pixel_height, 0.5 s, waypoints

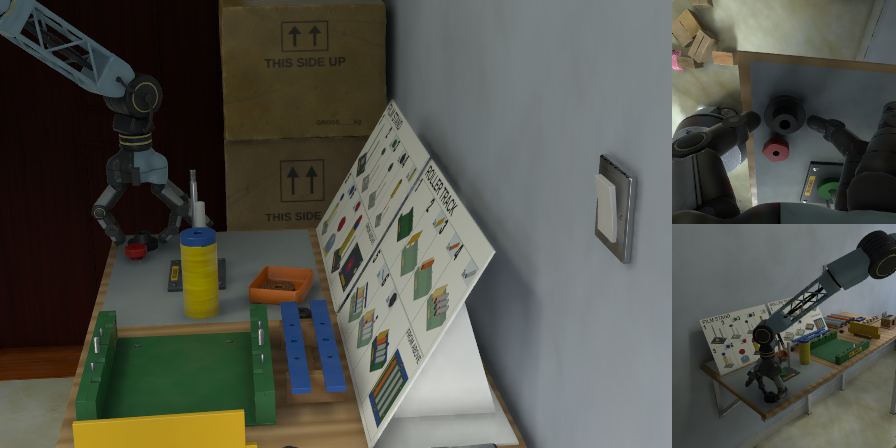R -377 700 2019, 0 100 0, 99 0 13, 61, tips 0 -43 168, 30 125 157, 0 41 171, -30 124 157. Camera 723, 0 32 95, 100 1 0

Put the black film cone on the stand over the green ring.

R141243009500500500480t500504500i500493506m500494499r500491507
